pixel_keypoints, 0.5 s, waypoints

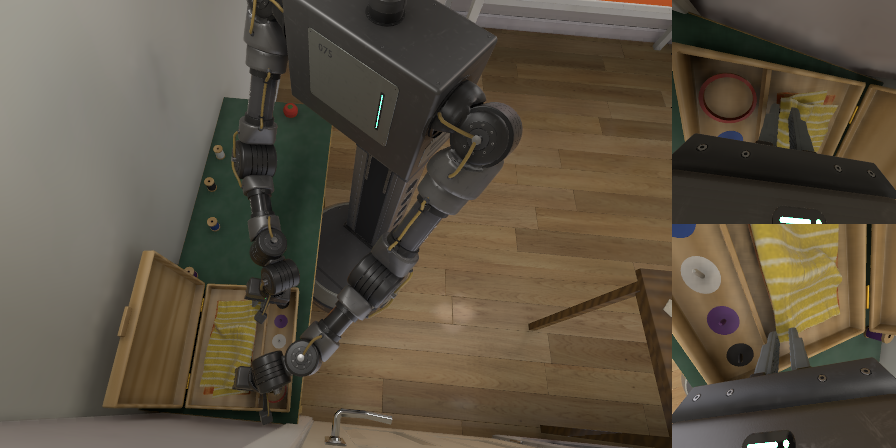R -218 224 1105, -40 47 79, -92 -23 -33, 15. L -225 420 1013, -40 47 78, -91 -23 -33, 15. Base. Camera 1155, 3 -42 -91

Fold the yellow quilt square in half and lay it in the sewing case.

R432572472435599480411597468 L448698472421714468451712484 B500500500
